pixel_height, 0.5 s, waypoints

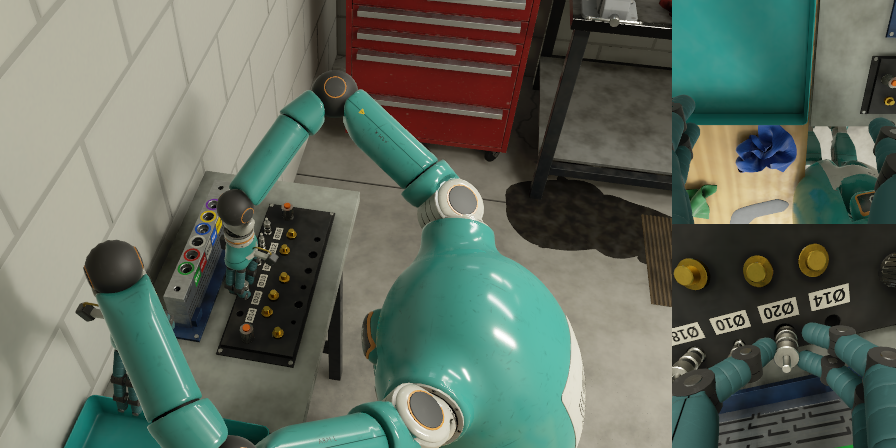R -201 1258 961, 0 100 -2, -38 -2 -92, 16, tips 0 -14 146, 12 22 146, -12 17 146. L -292 971 589, 0 100 0, 24 0 97, 126, tips 0 75 145, 12 -74 147, -12 -74 147. Base. Camera 1305, 0 74 67, 100 1 0

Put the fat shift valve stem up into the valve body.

R223245137500490500485t500505498i500500500m500494498 L149362335 B500500500
